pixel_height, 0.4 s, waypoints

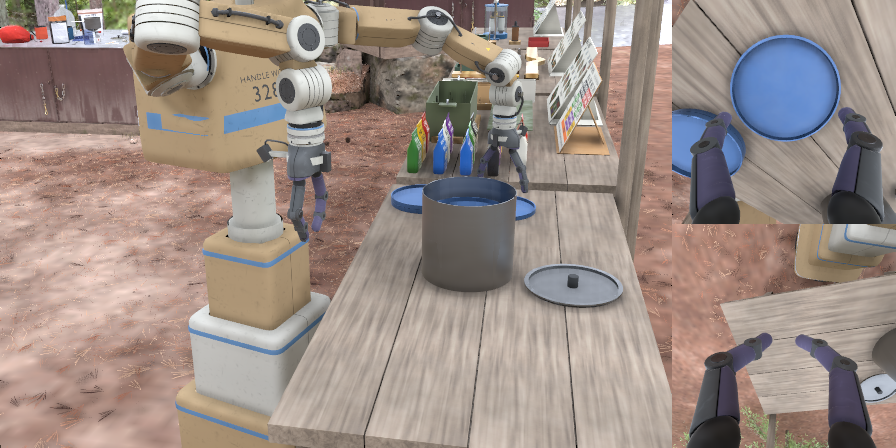R -58 471 1204, 0 100 0, 42 0 91, 27, tips 0 -22 146, 0 21 146. L 416 645 1941, 0 100 0, 65 0 -76, 126, tips 0 73 146, 0 -72 147. Base. Camera 722, -1 36 93, 100 3 0

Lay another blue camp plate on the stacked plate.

R309227251500500500501t500500500i500499500 L500199026t500500500i500500500 B500500500
